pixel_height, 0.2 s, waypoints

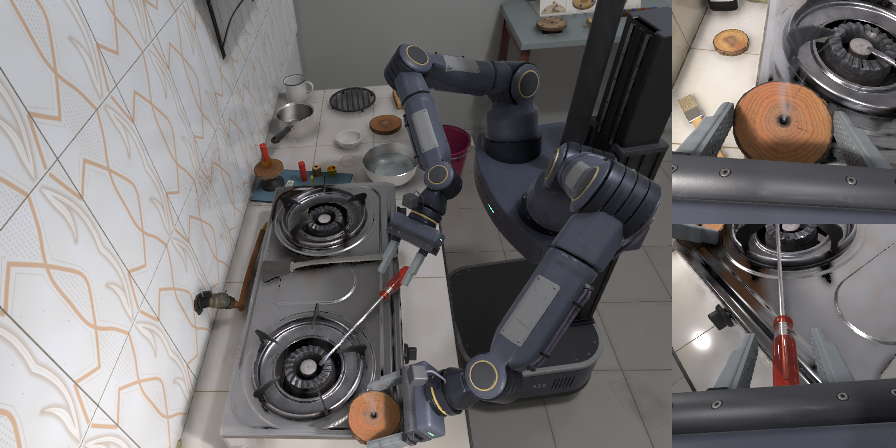R 40 782 656, -53 57 -63, -76 0 64, 50. L -20 807 365, -82 57 5, 6 0 100, 92. Base. Camera 932, -8 69 72, 99 11 0

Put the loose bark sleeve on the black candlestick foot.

R393252181500505500500 L375412131500500500490 B500500500
